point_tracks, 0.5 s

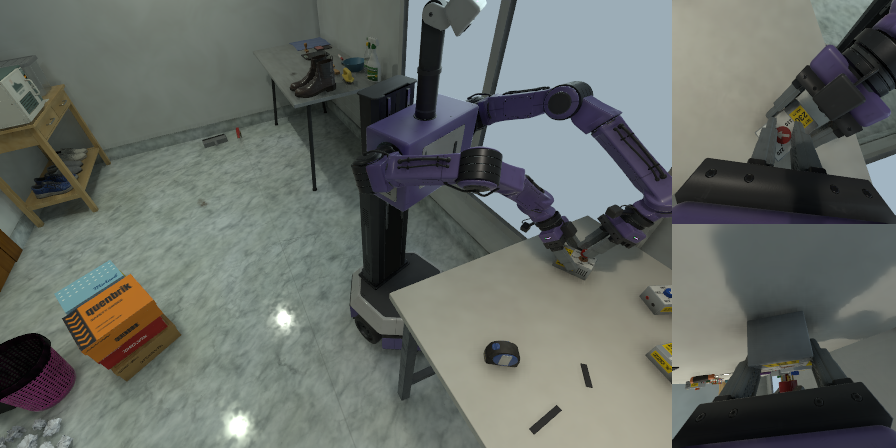R 708 102 966, 59 81 3, 70 -53 48, 64. L 711 72 922, -42 65 64, 6 -68 73, 23. Base. Camera 831, -9 -73 -67
0: (550.9, 224.9, 0.962)
1: (568.9, 265.9, 0.946)
2: (578.7, 249.4, 0.986)
10: (628.6, 220.9, 0.845)
11: (582.8, 243.0, 0.937)
12: (590.3, 254.1, 0.906)
base: (0.000, 0.000, 0.000)

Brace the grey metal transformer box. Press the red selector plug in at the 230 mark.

0: (550.6, 225.7, 0.964)
1: (569.2, 265.6, 0.950)
2: (577.7, 251.1, 0.986)
10: (620.1, 215.1, 0.866)
11: (583.7, 247.3, 0.929)
12: (590.4, 251.9, 0.915)
